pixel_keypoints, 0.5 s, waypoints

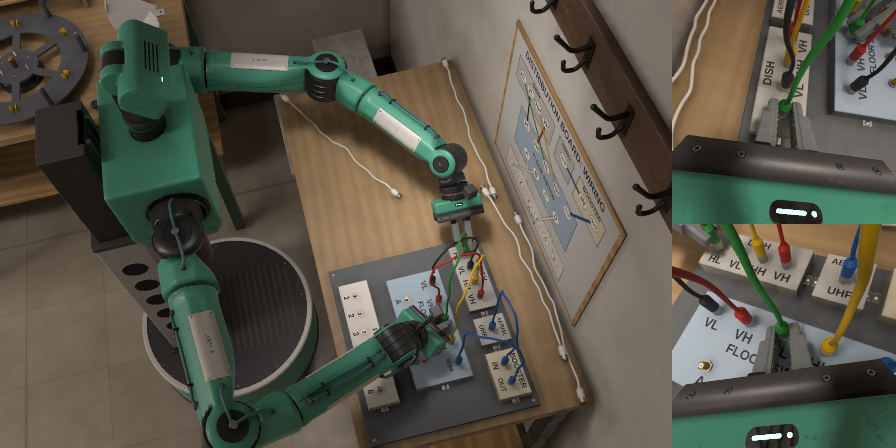R 242 219 1584, 60 -13 79, 67 61 -41, 13. L 304 53 1659, 22 96 20, -97 23 -4, 14. Base. Camera 1542, -9 -49 -87

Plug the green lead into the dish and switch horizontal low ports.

R578663499602638497609646501 L617459500623533501631530500 B500500500
